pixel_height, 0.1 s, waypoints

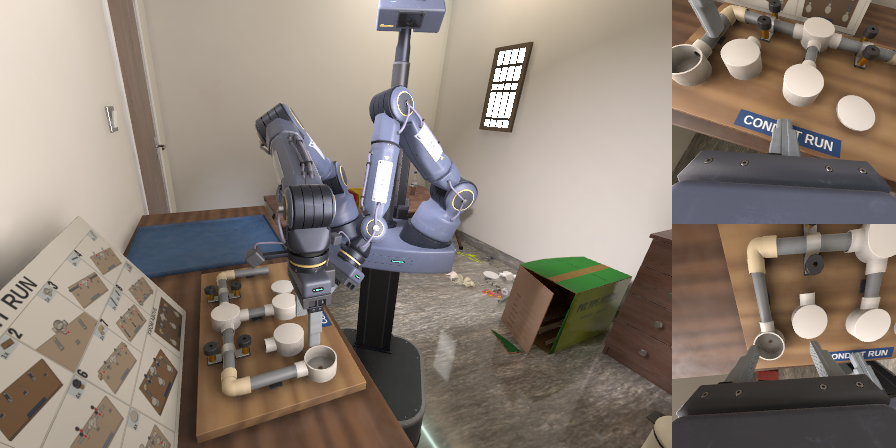R -38 372 449, -1 100 -1, -36 0 93, 73. L -28 442 612, -57 72 -39, -57 -1 82, 0. Base. Camera 478, 1 36 93, 100 -4 0

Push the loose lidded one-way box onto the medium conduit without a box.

R297313114501501500498 L320308014503499493500 B500500500
